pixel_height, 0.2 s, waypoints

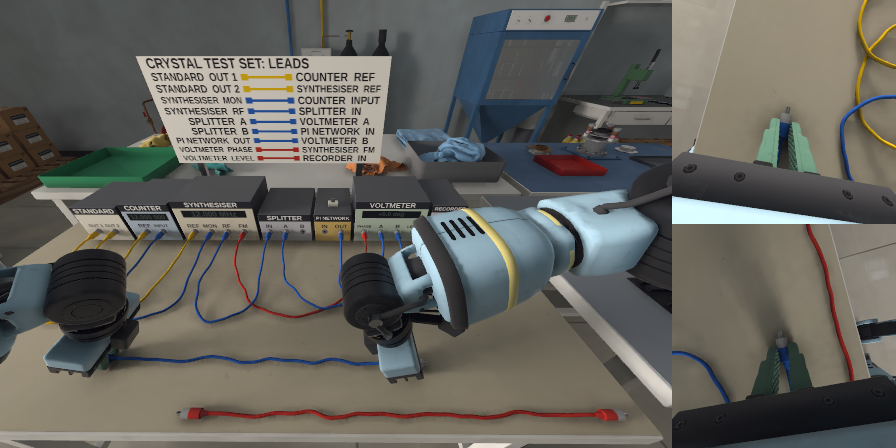R 129 429 184, 42 91 -1, -2 0 -100, 13. L -400 429 192, -43 91 -1, -2 0 100, 13. Base. Head 0 37. Camera 444, 0 60 80, 100 0 0

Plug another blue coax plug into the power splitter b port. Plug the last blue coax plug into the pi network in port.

R410359014500500500487 L105355016500500500488 B500500500 E501500
